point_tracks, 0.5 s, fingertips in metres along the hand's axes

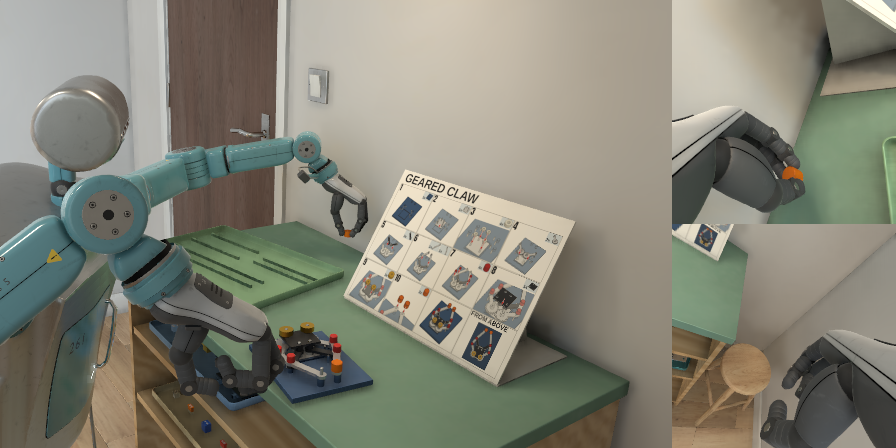R -106 173 660, -4 95 30, 99 1 12, 8, tips 18 30 107, 18 63 108, 6 43 74. L 29 16 1598, -5 95 30, -100 -5 2, 8, tips 16 -34 124, 24 -58 125, 6 -57 125. Base. Camera 574, 5 -95 -30
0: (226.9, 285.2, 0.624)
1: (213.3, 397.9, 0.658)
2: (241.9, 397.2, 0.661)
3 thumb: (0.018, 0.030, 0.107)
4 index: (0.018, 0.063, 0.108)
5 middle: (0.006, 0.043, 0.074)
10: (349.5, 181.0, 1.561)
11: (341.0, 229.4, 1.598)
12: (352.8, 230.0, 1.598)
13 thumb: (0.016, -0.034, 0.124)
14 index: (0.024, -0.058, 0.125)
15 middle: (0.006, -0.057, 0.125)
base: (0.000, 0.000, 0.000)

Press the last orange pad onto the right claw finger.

0: (226.6, 284.9, 0.623)
1: (213.1, 397.7, 0.658)
2: (241.7, 397.0, 0.661)
10: (339.0, 182.9, 1.486)
11: (332.0, 233.4, 1.524)
12: (340.6, 234.4, 1.521)
13 thumb: (0.015, -0.046, 0.120)
14 index: (0.023, -0.052, 0.123)
15 middle: (0.006, -0.051, 0.123)
